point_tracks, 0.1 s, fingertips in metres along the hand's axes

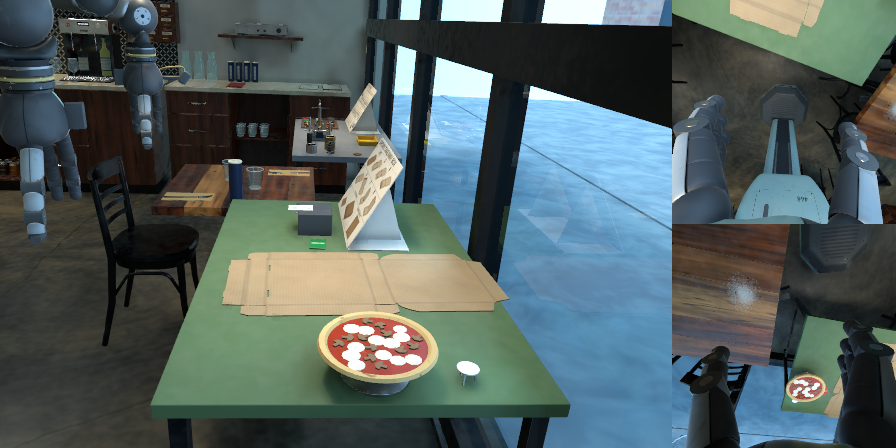R -368 -21 679, -4 93 37, -30 -36 88, 126, tips 0 -75 145, 23 74 147, 0 74 147, -23 74 147. L -400 -192 1131, -4 93 36, 30 36 -88, 126, tips 0 76 145, 23 -74 147, 0 -74 147, -23 -74 147. Base. Camera 1459, 4 -93 -36
0: (30.8, 111.4, 0.635)
1: (35.5, 227.3, 0.614)
2: (55.6, 188.8, 0.743)
3 thumb: (0.000, -0.075, 0.145)
4 index: (0.023, 0.074, 0.147)
5 middle: (0.000, 0.074, 0.147)
6 ring: (-0.023, 0.074, 0.147)
10: (141.4, 74.2, 1.087)
11: (146.0, 140.2, 1.066)
12: (146.6, 125.7, 1.195)
13 thumb: (0.000, 0.076, 0.145)
14 index: (0.023, -0.074, 0.147)
15 middle: (0.000, -0.074, 0.147)
16 ring: (-0.023, -0.074, 0.147)
base: (0.000, 0.000, 0.000)

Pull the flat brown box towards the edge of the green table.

0: (33.0, 110.4, 0.638)
1: (37.6, 225.7, 0.617)
2: (57.3, 187.8, 0.746)
10: (142.5, 74.4, 1.090)
11: (147.1, 140.2, 1.069)
12: (147.6, 125.8, 1.198)
base: (0.015, 0.022, -0.022)
